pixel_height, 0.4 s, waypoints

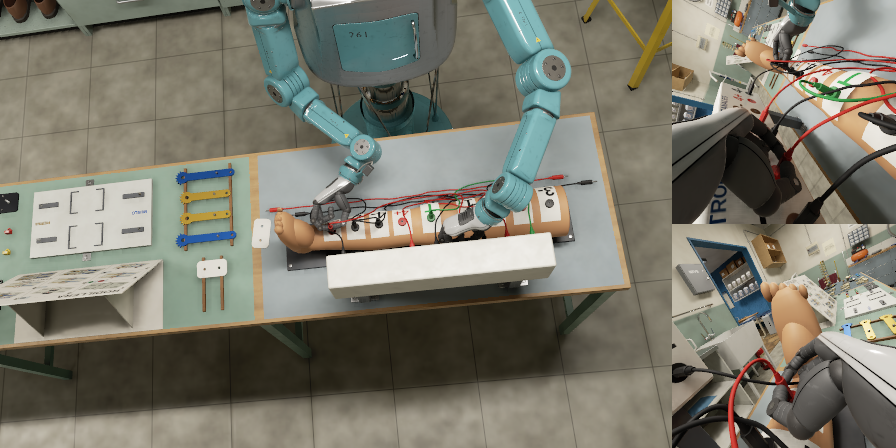R -231 1675 531, 5 38 -93, -100 -5 -7, 0, tips 20 37 106, 19 58 109, 7 45 63. L 80 1614 462, 1 93 -37, 100 0 3, 0, tips 20 -37 105, 19 -57 108, 6 -45 63. Base. Camera 1808, -12 94 31, 99 13 0

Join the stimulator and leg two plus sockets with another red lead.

R331231130502500500500t500511493i502488491m500499505 L460247193499499500500t499500500i500501500m500500500 B500500500
